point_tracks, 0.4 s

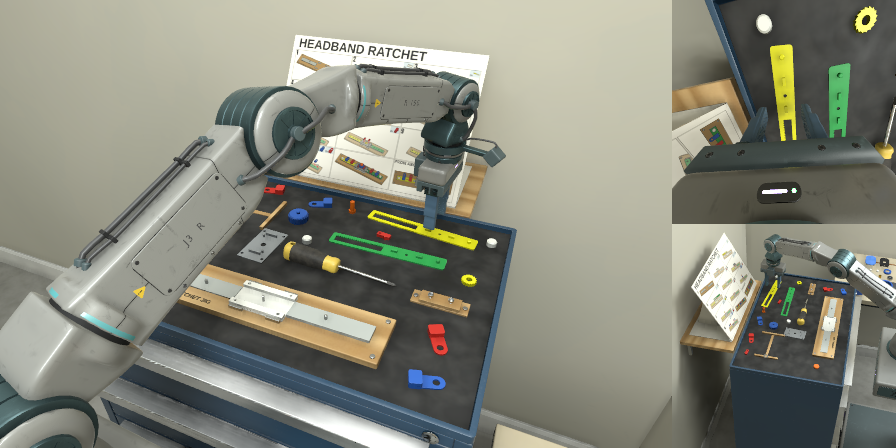R 184 -17 898, 0 82 57, -49 50 -72, 48. Base. Camera 538, 0 -82 -57
0: (442.2, 155.3, 0.830)
1: (440.3, 205.1, 0.922)
2: (427.8, 222.8, 0.873)
base: (0.000, 0.000, 0.000)

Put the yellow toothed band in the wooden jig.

0: (440.4, 165.5, 0.839)
1: (438.8, 213.8, 0.931)
2: (426.3, 231.8, 0.882)
